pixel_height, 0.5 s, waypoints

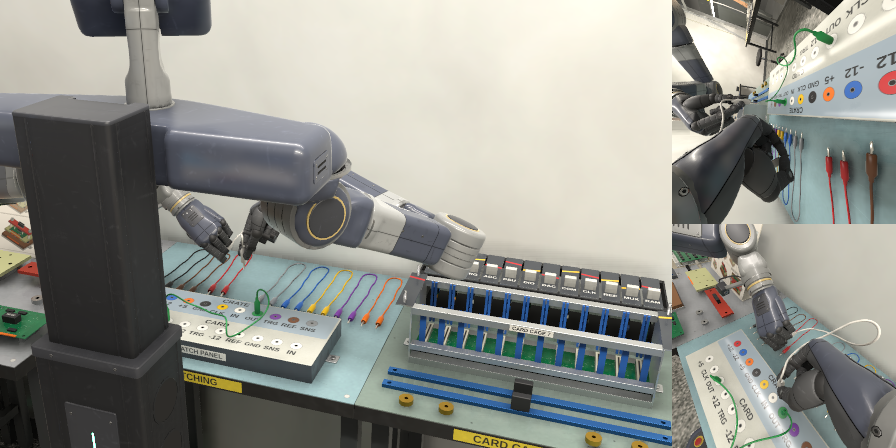R -175 621 1318, -43 86 -28, -25 18 95, 0, tips 9 37 123, 17 55 126, 7 45 63, -10 43 56, -22 42 51. L -236 694 1430, 48 83 28, -52 1 85, 0, tips 18 -38 106, 19 -52 108, 6 -45 63, -10 -43 56, -22 -41 51. Base. Camera 787, 0 39 92, 100 -1 0

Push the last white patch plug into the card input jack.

R238284096500498497500t509528488i505470484m500500501r499500500l501500500 L218252098515520472500t501493497i501506496m500500500r500500501l500500500
